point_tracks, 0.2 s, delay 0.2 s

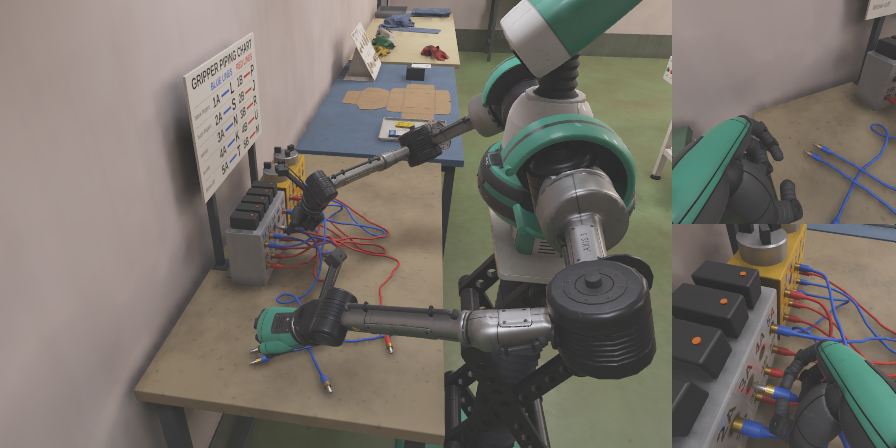R -124 22 1328, -53 76 38, 22 -31 92, 2, tips 18 34 106, 20 57 108, 7 46 62, -10 43 55, -23 42 50. L -82 198 893, 10 48 87, 98 11 -18, 13, tips 18 -27 106, 17 -67 108, 6 -43 74, -10 -40 66, -22 -39 59. Base. Camera 818, 0 -85 -53
0: (311.0, 196.1, 1.282)
1: (286.6, 232.9, 1.318)
2: (289.2, 230.1, 1.339)
3: (0.018, 0.034, 0.106)
4: (0.020, 0.057, 0.108)
5: (0.007, 0.046, 0.062)
6: (-0.010, 0.043, 0.055)
7: (-0.023, 0.042, 0.050)
10: (274.7, 312.4, 0.789)
11: (297.6, 336.0, 0.890)
12: (279.7, 333.1, 0.896)
13: (0.018, -0.027, 0.106)
14: (0.017, -0.067, 0.108)
15: (0.006, -0.043, 0.074)
16: (-0.010, -0.040, 0.066)
17: (-0.022, -0.039, 0.059)
base: (0.000, 0.000, 0.000)

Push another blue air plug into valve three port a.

0: (307.3, 193.0, 1.280)
1: (286.6, 231.9, 1.318)
2: (289.1, 229.5, 1.336)
3: (0.019, 0.045, 0.101)
4: (0.021, 0.047, 0.102)
7: (-0.022, 0.042, 0.050)
10: (274.8, 312.3, 0.789)
11: (297.8, 336.0, 0.890)
12: (279.7, 333.1, 0.896)
